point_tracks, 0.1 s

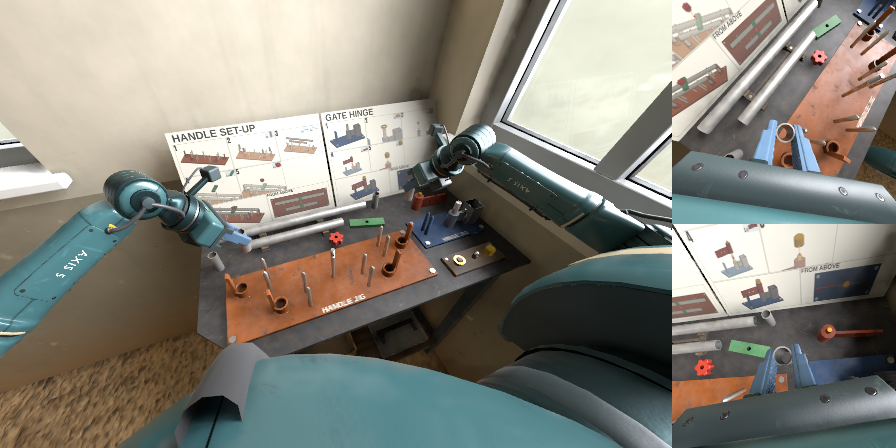R 210 -105 645, -25 23 94, 90 -32 31, 21. L -211 28 521, 38 34 86, 69 51 -51, 21. Base. Head -20 45. Camera 528, 0 -71 -70
0: (440.1, 164.9, 0.532)
1: (405.1, 186.9, 0.639)
2: (416.8, 183.0, 0.652)
10: (191.0, 215.9, 0.417)
11: (244.7, 240.7, 0.510)
12: (235.8, 230.8, 0.531)
base: (0.000, 0.000, 0.000)
head: (-0.357, 0.781)

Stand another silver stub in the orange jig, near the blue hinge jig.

0: (443.9, 162.1, 0.523)
1: (408.2, 185.7, 0.628)
2: (413.4, 183.1, 0.636)
10: (190.2, 210.8, 0.396)
11: (244.6, 236.2, 0.491)
12: (240.5, 230.8, 0.502)
head: (-0.356, 0.781)
